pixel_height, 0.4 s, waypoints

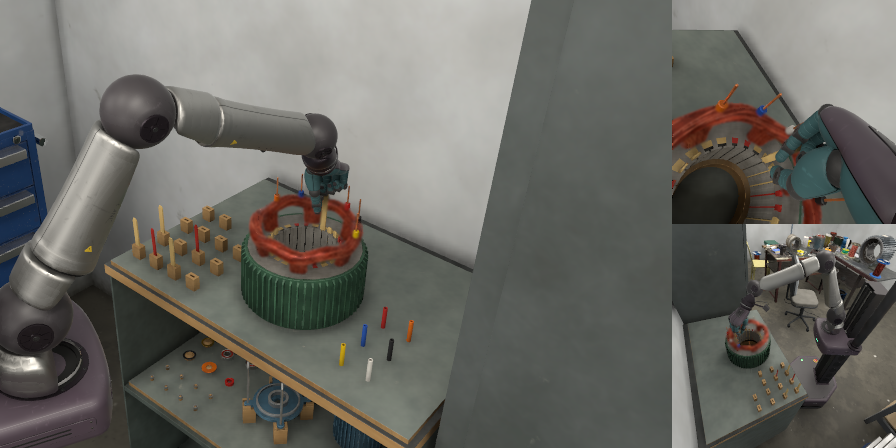R 19 746 1242, 4 100 0, 19 -1 98, 0, tips 15 38 124, 16 57 125, 6 44 72, -10 40 65, -21 40 59. Base. Camera 951, 4 54 84, 100 -7 0

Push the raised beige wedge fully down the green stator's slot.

R315221165498500501500t500500500i500500500m500500501r500500500l500500500
